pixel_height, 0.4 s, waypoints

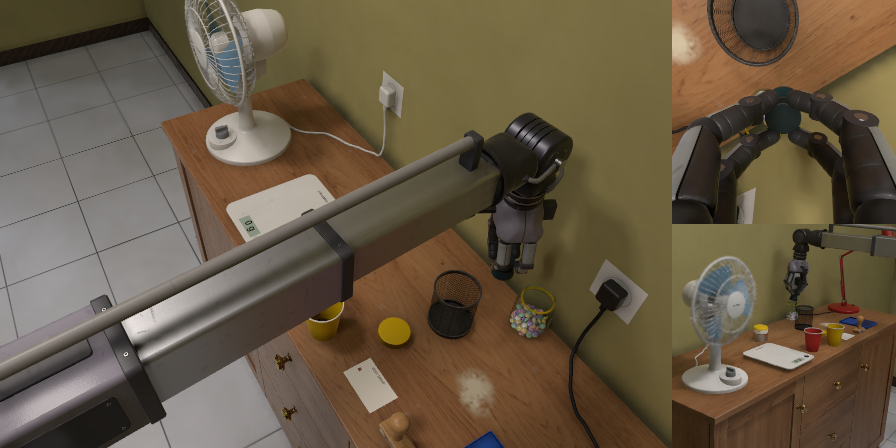R 285 713 600, 8 100 5, 3 -6 100, 6, tips 19 -12 146, 18 10 146, -18 11 146, -18 -12 146. Camera 868, 0 73 69, 100 0 0

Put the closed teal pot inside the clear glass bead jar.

R528266156495436494494t500505498i500493497m500492497r500508497
